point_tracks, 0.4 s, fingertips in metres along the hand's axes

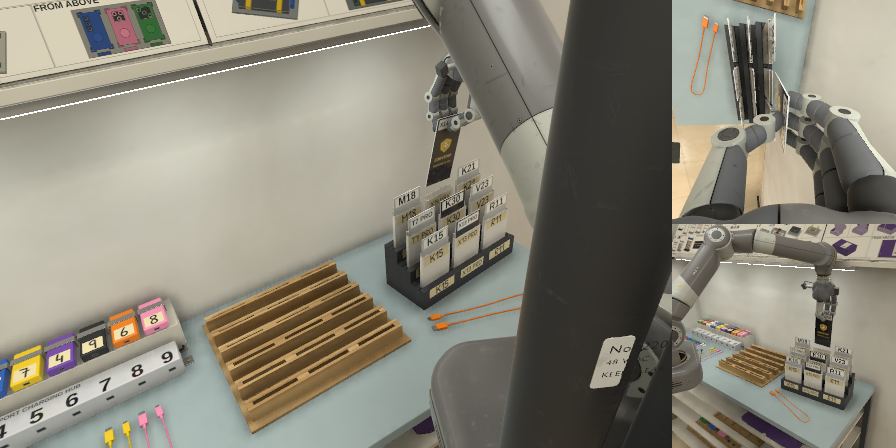R 257 -231 955, -12 72 69, -57 -62 55, 0, tips 0 -11 175, 30 9 178, 0 9 177, -30 8 178. Camera 735, -11 -84 -53
0: (467.3, 68.6, 0.873)
1: (452.6, 122.5, 0.950)
2: (446.2, 118.1, 0.961)
3 thumb: (0.000, -0.011, 0.175)
4 index: (0.030, 0.009, 0.178)
5 middle: (0.000, 0.009, 0.177)
6 ring: (-0.030, 0.008, 0.178)

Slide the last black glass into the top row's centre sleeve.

0: (467.8, 80.2, 0.881)
1: (453.8, 132.8, 0.958)
2: (447.4, 128.5, 0.969)
3 thumb: (0.000, 0.009, 0.164)
4 index: (0.030, -0.003, 0.172)
5 middle: (0.000, -0.001, 0.173)
6 ring: (-0.030, -0.003, 0.172)
